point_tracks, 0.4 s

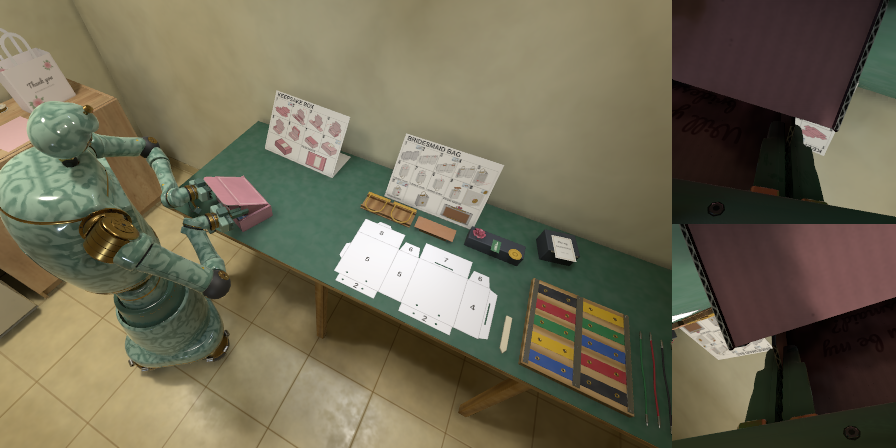R -374 -55 1319, 77 -33 54, -58 -70 41, 2. L -501 -179 1416, 73 -36 58, -68 -52 52, 2. Base. Camera 1109, 3 -62 -78
0: (215.2, 218.8, 1.254)
1: (245.0, 211.3, 1.314)
2: (242.5, 207.6, 1.323)
10: (194.3, 190.7, 1.346)
11: (219.9, 181.2, 1.422)
12: (222.4, 183.5, 1.410)
base: (0.000, 0.000, 0.000)

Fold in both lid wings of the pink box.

0: (210.0, 224.8, 1.258)
1: (241.2, 217.2, 1.307)
2: (236.1, 209.8, 1.325)
10: (189.6, 196.6, 1.347)
11: (214.0, 184.0, 1.422)
12: (218.8, 188.6, 1.399)
